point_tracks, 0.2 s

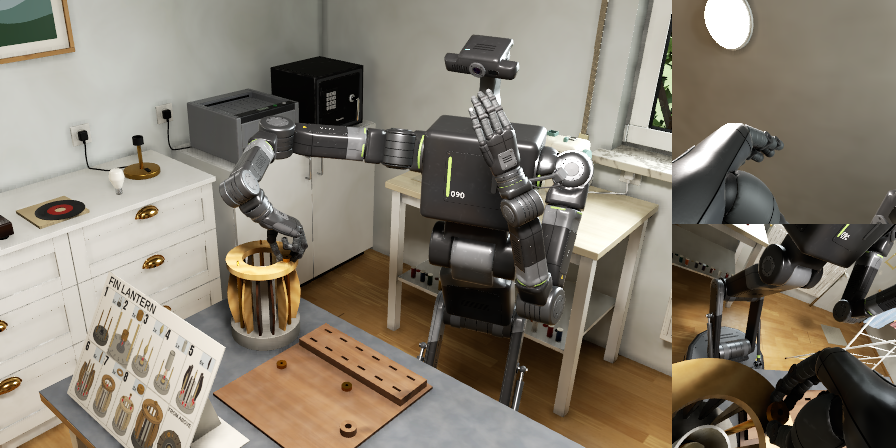R -121 77 1670, 0 90 44, 97 -10 21, 16, tips 15 31 124, 24 61 126, 6 63 126, -10 40 62, -21 40 56. L 328 -244 1476, -34 -81 47, 22 42 88, 96, tips 15 12 123, 21 -106 124, 4 -106 125, -13 -107 122, -28 -104 102. Base. Camera 1885, 0 -90 -44
0: (283.8, 210.1, 1.617)
1: (278.2, 255.3, 1.666)
2: (292.8, 253.6, 1.673)
3: (0.015, 0.031, 0.124)
4: (0.024, 0.061, 0.126)
5: (0.006, 0.063, 0.126)
6: (-0.010, 0.040, 0.062)
7: (-0.021, 0.040, 0.056)
10: (512.2, 152.8, 1.420)
11: (487.0, 124.9, 1.527)
12: (485.9, 94.8, 1.425)
13: (0.015, 0.012, 0.123)
14: (0.021, -0.106, 0.124)
15: (0.004, -0.106, 0.125)
16: (-0.013, -0.107, 0.122)
17: (-0.028, -0.104, 0.102)
base: (0.000, 0.000, 0.000)

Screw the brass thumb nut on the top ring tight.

0: (284.5, 210.1, 1.617)
1: (281.6, 253.9, 1.672)
2: (290.2, 254.9, 1.668)
3: (0.016, 0.042, 0.121)
4: (0.023, 0.056, 0.124)
5: (0.006, 0.056, 0.123)
6: (-0.010, 0.040, 0.059)
7: (-0.021, 0.040, 0.054)
10: (512.0, 152.7, 1.420)
11: (486.8, 124.8, 1.527)
12: (485.7, 94.7, 1.425)
